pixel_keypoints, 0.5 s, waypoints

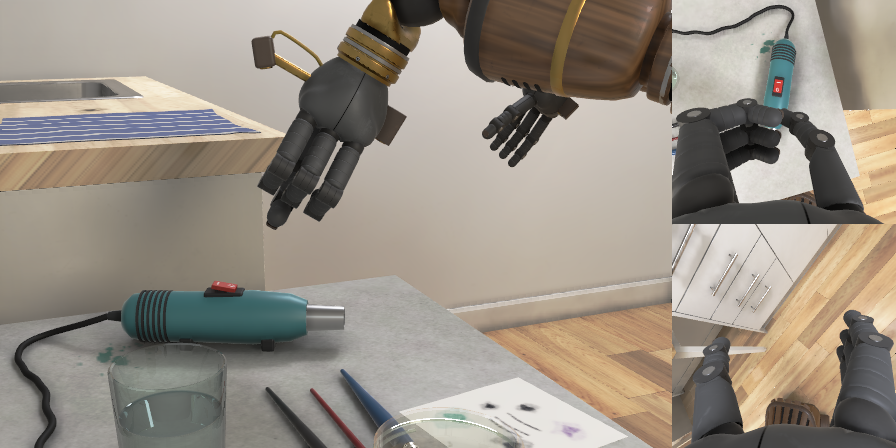R 282 -143 1387, -67 72 16, 37 15 92, 126, tips 0 -75 145, 23 74 147, 0 74 147, -23 74 147. L -50 -13 732, -51 84 19, -4 -24 97, 0, tips 0 0 145, 23 -11 108, 0 -11 108, -23 -11 108. Camera 288, -1 -97 -24

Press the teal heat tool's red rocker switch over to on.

R710298500 L452365501t500500500i500500500m500500500r500500500
